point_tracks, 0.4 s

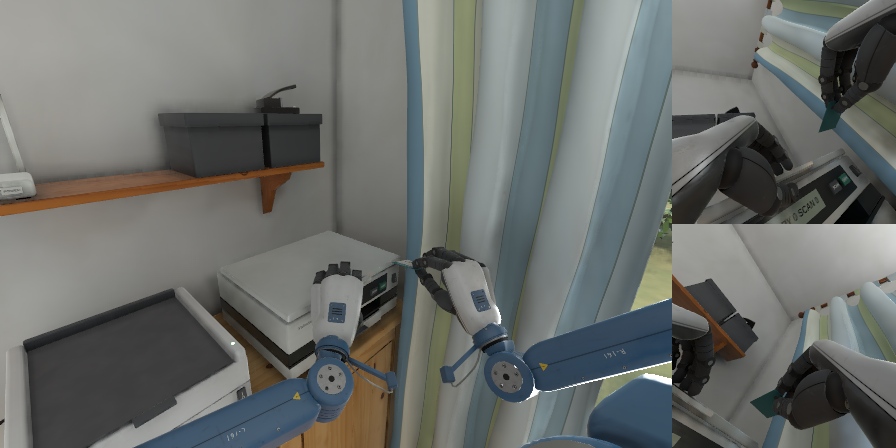R 207 108 737, -35 -18 92, -5 -98 -21, 0, tips 22 59 176, 30 76 178, 6 75 178, -17 71 173, -39 74 155. L 40 164 763, 12 1 99, -4 100 -1, 23, tips 22 -45 177, 30 -88 178, 6 -89 178, -18 -90 173, -40 -92 155. Camera 586, 0 -94 -33
0: (456.3, 285.8, 0.627)
1: (420.6, 271.3, 0.739)
2: (420.7, 263.5, 0.735)
3: (0.022, 0.059, 0.176)
4: (0.030, 0.076, 0.178)
5: (0.006, 0.075, 0.178)
6: (-0.017, 0.071, 0.173)
7: (-0.039, 0.074, 0.155)
10: (347.2, 299.7, 0.644)
11: (350.6, 296.7, 0.763)
12: (351.3, 279.7, 0.763)
13: (0.022, -0.045, 0.177)
14: (0.030, -0.088, 0.178)
15: (0.006, -0.089, 0.178)
16: (-0.018, -0.090, 0.173)
17: (-0.040, -0.092, 0.155)

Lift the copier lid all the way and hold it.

0: (456.3, 285.9, 0.627)
1: (420.6, 271.3, 0.739)
2: (420.7, 263.5, 0.735)
3: (0.023, 0.074, 0.171)
4: (0.029, 0.067, 0.174)
5: (0.006, 0.069, 0.175)
6: (-0.017, 0.072, 0.173)
10: (347.1, 299.8, 0.644)
11: (350.6, 294.8, 0.763)
12: (351.2, 281.7, 0.763)
13: (0.022, -0.052, 0.177)
14: (0.030, -0.083, 0.179)
15: (0.006, -0.090, 0.178)
16: (-0.018, -0.082, 0.173)
17: (-0.039, -0.084, 0.155)
